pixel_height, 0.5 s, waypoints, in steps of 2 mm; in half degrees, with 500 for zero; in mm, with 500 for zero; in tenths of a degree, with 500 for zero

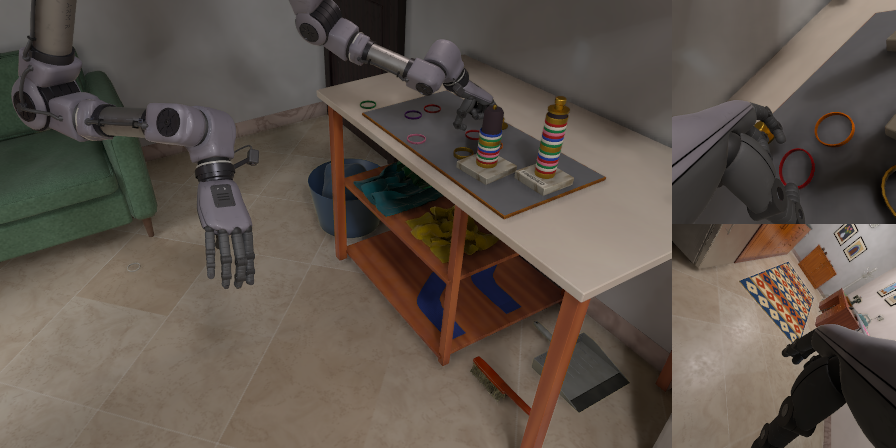R -202 598 713, -19 97 -15, 49 -3 -87, 96, tips 15 -12 123, 26 105 124, 5 106 125, -16 106 122, -40 102 103. L 342 669 1310, 0 100 -1, -96 0 -27, 32, tips 15 -14 110, 24 -79 111, 5 -44 74, -11 -40 66, -27 -38 59. Base. Camera 1363, -2 59 80, 100 4 0

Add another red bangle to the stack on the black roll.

Rt500500500i500500500m500500500r500500500l500500500 L473134337501500500501t500500500i500500501m500500499r500500500l500500500 B500500500
